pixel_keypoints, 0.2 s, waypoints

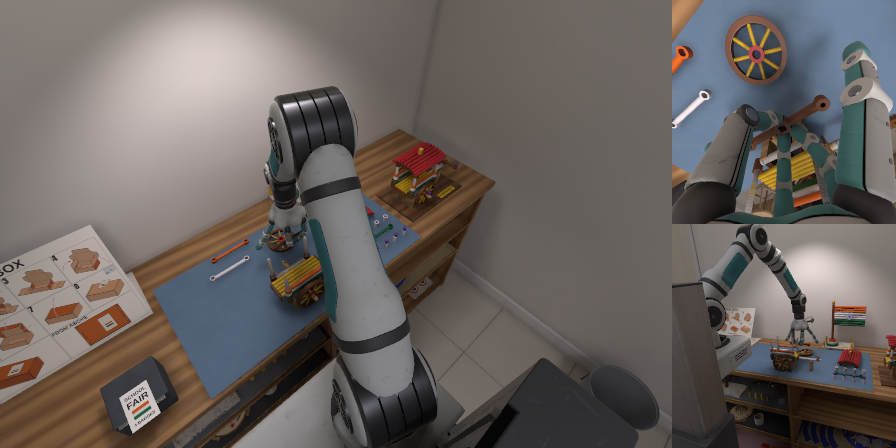R -139 40 999, 0 67 74, 65 57 -50, 16, tips 0 -16 146, 95 -31 143, 9 13 146, -9 13 146, -96 -31 143. Base. Camera 887, 0 -67 -74

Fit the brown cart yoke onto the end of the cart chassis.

R454447437456491438461496447t500508495i499500501m496493496r503494496l496499497 B500500500
